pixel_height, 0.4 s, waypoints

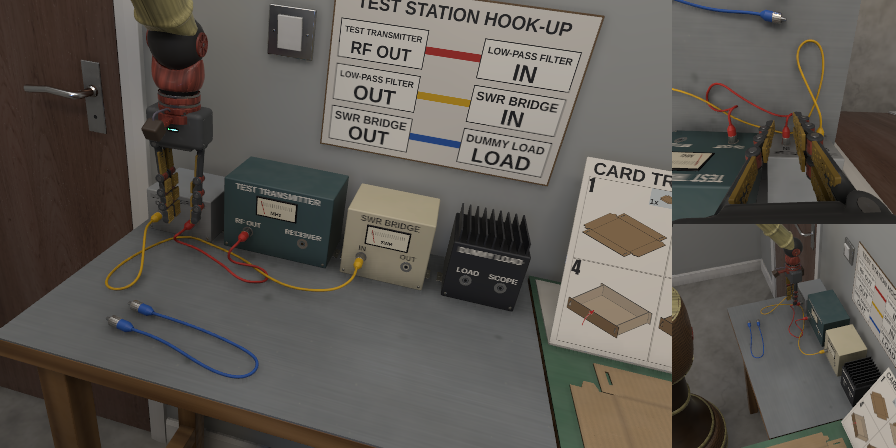R -219 408 777, 0 100 1, -99 0 16, 30. Camera 495, 5 46 88, 99 -11 0

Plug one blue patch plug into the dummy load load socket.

R167222101499448500500
